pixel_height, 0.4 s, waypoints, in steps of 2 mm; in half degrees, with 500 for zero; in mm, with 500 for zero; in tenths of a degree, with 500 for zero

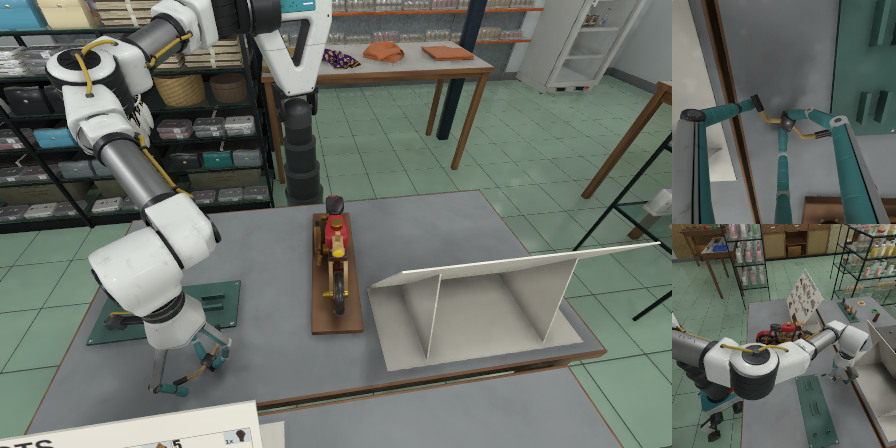R -245 585 226, 0 100 0, 43 0 90, 44, tips 0 -54 199, 14 6 201, -15 7 201. Base. Camera 1411, 0 69 72, 100 0 0

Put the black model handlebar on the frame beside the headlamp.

R202344443500502500485t500500500i479498493m523498493 B500500500
